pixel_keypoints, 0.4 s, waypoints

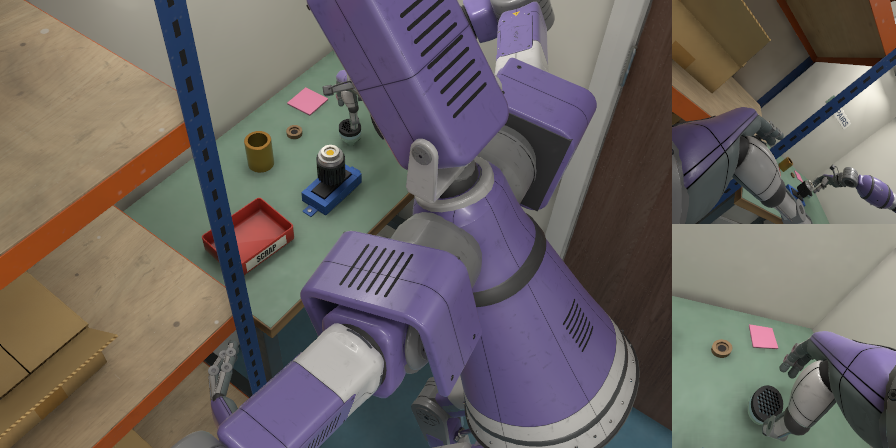R 29 -239 1600, 3 64 77, -24 -74 62, 64, tips 15 7 125, 23 86 125, 7 86 125, -10 40 65. L -98 204 1056, 47 -67 58, 88 40 -26, 96, tips 15 12 123, 21 -106 124, 4 -106 125, -13 -107 122. Base. Camera 1170, -3 -64 -77

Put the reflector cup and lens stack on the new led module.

R511297526517378527509343523t500500500i500500500m500500500r500500500 L383818500 B500500500
